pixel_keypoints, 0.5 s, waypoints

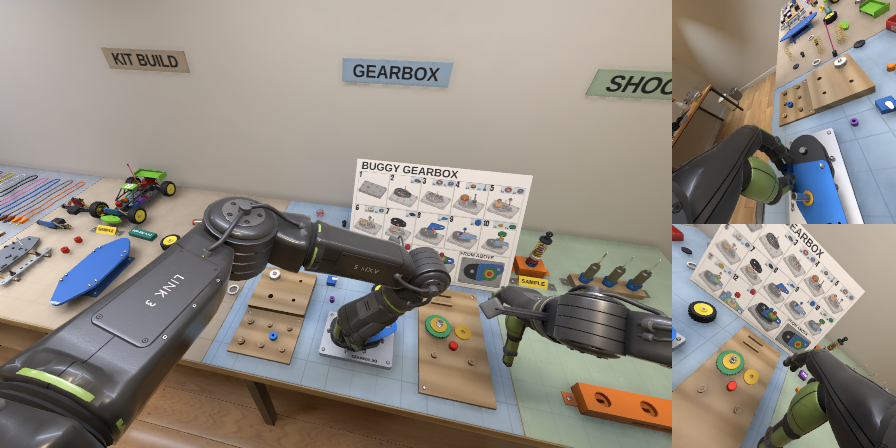R 316 201 559, 1 76 65, 21 -63 74, 96, tips 15 -13 123, 24 105 124, 6 106 125, -10 40 66, -21 39 59. L 42 230 601, 1 76 65, 99 -12 11, 9, tips 15 -36 123, 24 -59 124, 6 -60 125, -10 -41 57, -21 -40 52. Base. Camera 630, 0 -76 -65

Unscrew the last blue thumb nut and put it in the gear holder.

R688597502t500501500i500500500m500500500l500500500 L521612502520657513519669494t501487495i499506498m500509496r499500500l500499499 B500500500
